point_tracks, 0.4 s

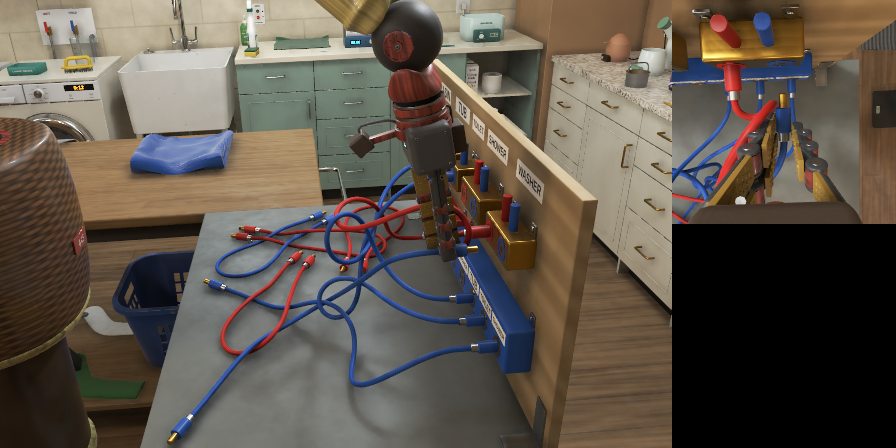R 147 25 837, 23 87 44, 7 43 -90, 16. Base. Camera 664, -4 -90 -44
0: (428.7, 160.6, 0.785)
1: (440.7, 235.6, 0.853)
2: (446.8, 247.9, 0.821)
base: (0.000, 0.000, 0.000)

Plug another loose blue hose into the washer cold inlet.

0: (438.9, 158.3, 0.784)
1: (451.2, 236.1, 0.846)
2: (455.0, 243.0, 0.828)
